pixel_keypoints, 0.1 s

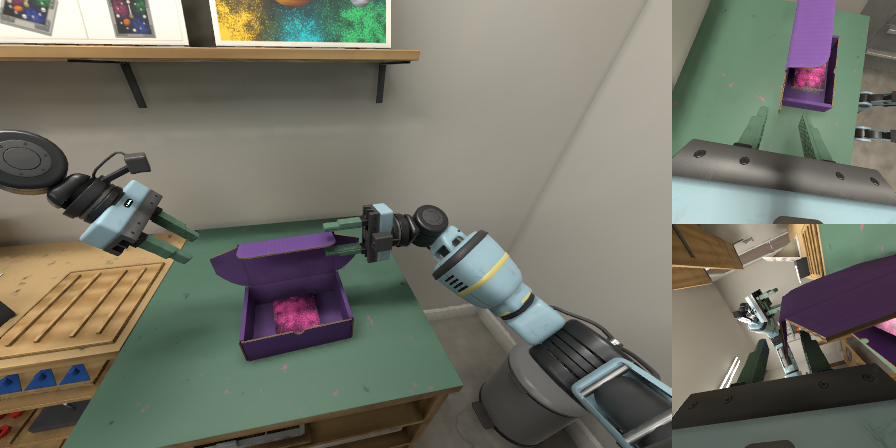R -12 30 456, -98 12 -18, 3 89 46, 44. L -272 39 419, 55 54 64, 21 65 -73, 44. Base. Head -12 34. Camera 486, 0 -83 -56

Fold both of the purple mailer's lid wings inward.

R550510500492500500494542500 L274473500346548505355514495 E500500
